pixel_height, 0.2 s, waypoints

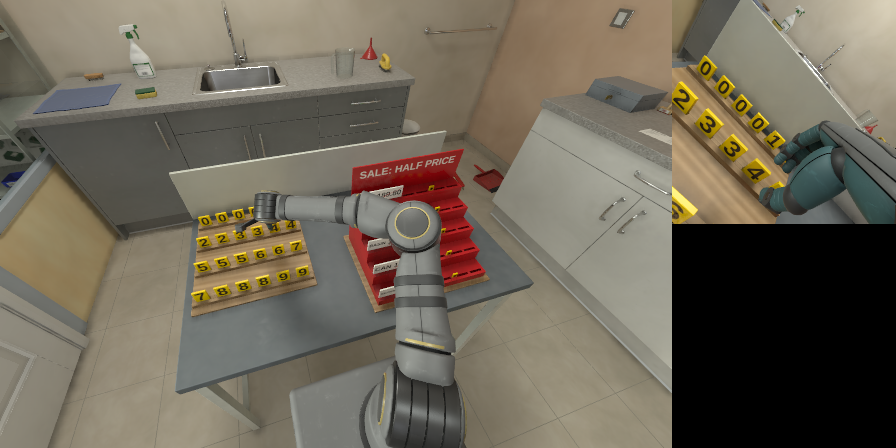R -198 568 563, -4 99 14, -29 -15 95, 28, tips 13 19 105, 18 59 106, 3 60 105. Base. Head -17 46. Camera 698, 0 72 70, 100 0 0

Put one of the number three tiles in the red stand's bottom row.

R259222093501500500497t501503499i500496499m500497500 B500500500 E500500
